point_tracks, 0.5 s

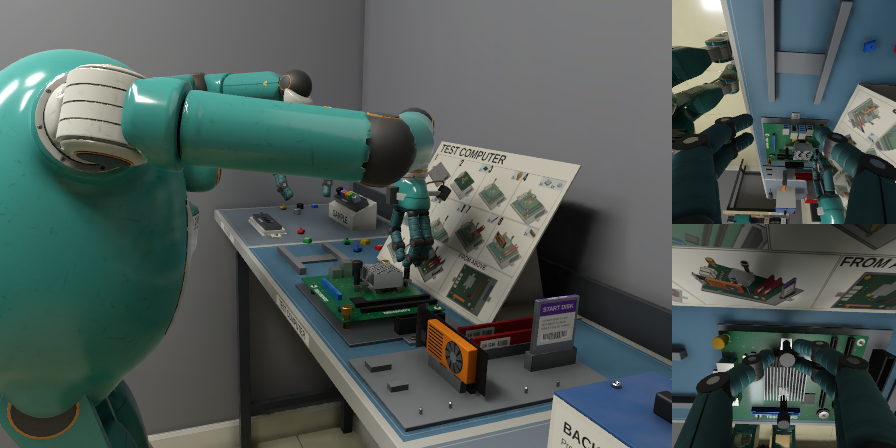R 130 60 1048, -2 97 23, 43 21 -88, 21, tips 0 -20 146, 12 18 147, -12 19 146. L -61 -70 1204, 11 98 -13, 94 -6 34, 68, tips 0 43 145, 12 -42 147, -12 -42 147. Base. Camera 1223, 2 -97 -23
0: (409.0, 191.4, 1.021)
1: (399.8, 252.5, 1.066)
2: (411.7, 258.4, 1.030)
3: (0.000, -0.020, 0.146)
4: (0.012, 0.018, 0.147)
5: (-0.012, 0.019, 0.146)
10: (300.1, 135.6, 1.220)
11: (325.6, 189.3, 1.219)
12: (286.1, 191.0, 1.189)
13: (0.000, 0.043, 0.145)
14: (0.012, -0.042, 0.147)
15: (-0.012, -0.042, 0.147)
base: (0.000, 0.000, 0.000)

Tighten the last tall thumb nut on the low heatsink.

0: (408.4, 191.3, 1.019)
1: (394.2, 255.1, 1.048)
2: (416.4, 255.8, 1.045)
5: (-0.012, 0.018, 0.147)
10: (300.1, 135.6, 1.220)
11: (325.7, 189.2, 1.219)
12: (286.0, 191.0, 1.189)
15: (-0.012, -0.043, 0.147)
